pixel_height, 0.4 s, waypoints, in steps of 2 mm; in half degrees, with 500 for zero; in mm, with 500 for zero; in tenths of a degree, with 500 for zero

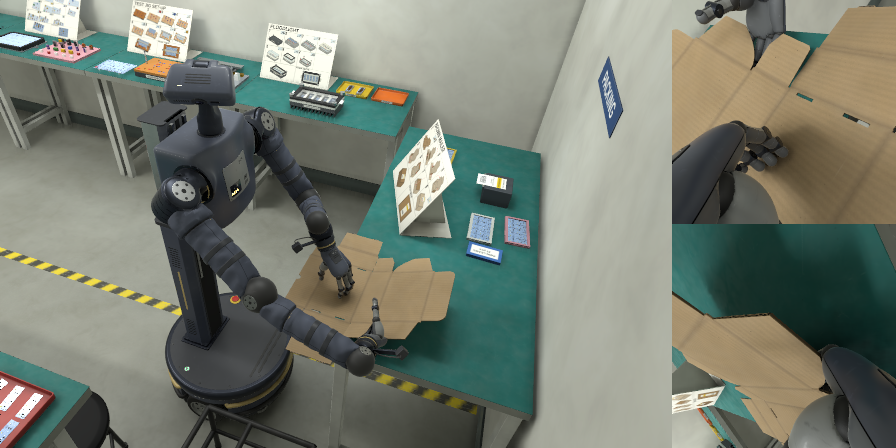R 177 1074 883, 9 -19 98, 35 92 15, 91, tips 15 -6 125, 21 100 125, 4 101 125, -12 101 121, -28 100 105. L 39 1135 1035, -7 99 7, -72 -10 69, 74, tips 15 -2 124, 22 -92 125, 4 -91 125, -12 -92 121, -27 -93 108. Base. Camera 1956, 3 65 76, 100 -5 0

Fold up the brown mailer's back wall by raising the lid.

R369307445493491470498t500499500i500499500m499496500r500498500l500500500 L331288405503501503437t502457493i499526499m501517499r500511500l500511502 B500500500
